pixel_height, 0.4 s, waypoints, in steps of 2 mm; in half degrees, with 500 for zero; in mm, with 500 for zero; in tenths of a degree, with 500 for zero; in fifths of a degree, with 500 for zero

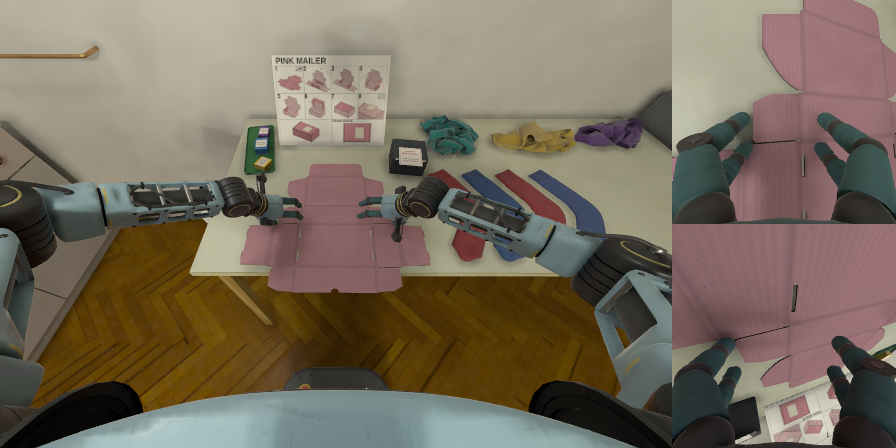R 129 567 442, -30 84 46, -94 -33 -1, 101, tips 18 -59 131, 19 58 131, -19 58 131, -19 -58 131. L -150 571 443, 31 84 45, 94 -33 -3, 70, tips 19 43 131, 19 -43 131, -19 -44 131, -19 43 131. Base. Head 0 54. Camera 1389, 0 81 58, 100 0 0

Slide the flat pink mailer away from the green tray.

R379226410499500501498t502503500i500500500m500500500r500500500 L283227408499500499500t500500500i500501500m500501500r500499500
